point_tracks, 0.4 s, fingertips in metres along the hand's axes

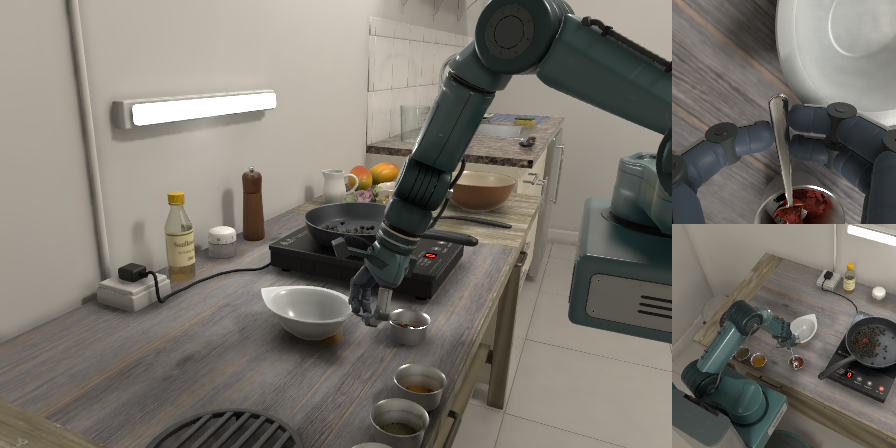R 40 143 799, -36 89 30, -27 -40 87, 6, tips 0 -12 108, 10 9 109, -10 8 109. Camera 426, 1 -95 -30
0: (391.5, 248.3, 0.763)
1: (363.7, 321.8, 0.788)
2: (358.3, 312.2, 0.810)
3 thumb: (0.000, -0.012, 0.108)
4 index: (0.010, 0.009, 0.109)
5 middle: (-0.010, 0.008, 0.109)

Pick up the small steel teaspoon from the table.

0: (391.7, 248.3, 0.763)
1: (363.2, 320.6, 0.790)
2: (359.1, 313.2, 0.808)
3 thumb: (0.000, -0.007, 0.106)
4 index: (0.010, 0.003, 0.107)
5 middle: (-0.010, 0.003, 0.107)
